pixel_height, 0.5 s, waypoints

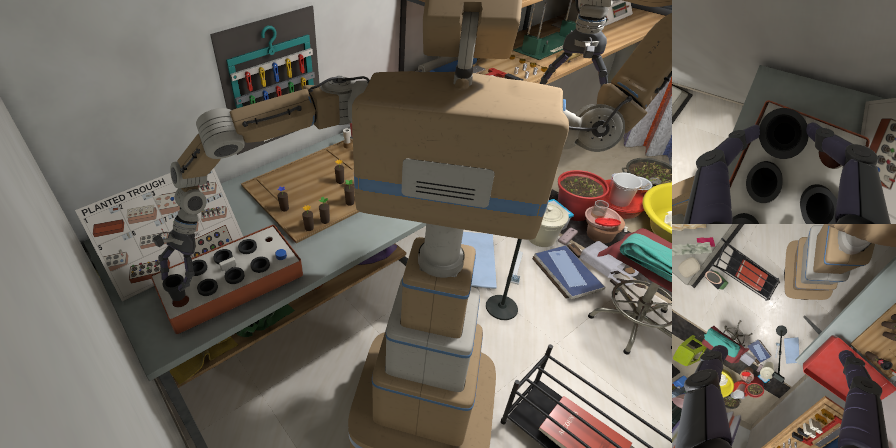R 570 599 1168, 0 100 0, -95 0 31, 126, tips 0 -74 146, 0 74 147. L -498 980 905, -32 84 -44, -81 0 58, 50, tips 0 33 146, 0 -34 146. Base. Camera 1127, -4 66 75, 100 5 0

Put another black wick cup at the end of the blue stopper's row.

R571087528500500500500 L173281143500499501485t500486497i500521495
